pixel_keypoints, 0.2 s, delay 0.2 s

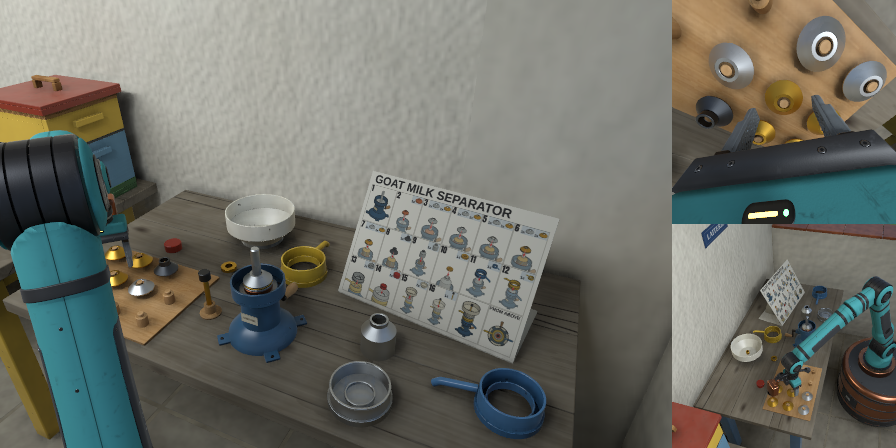R -543 99 1168, 1 87 50, -93 18 -31, 74. Camera 724, 0 -87 -50

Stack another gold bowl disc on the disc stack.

R266513515
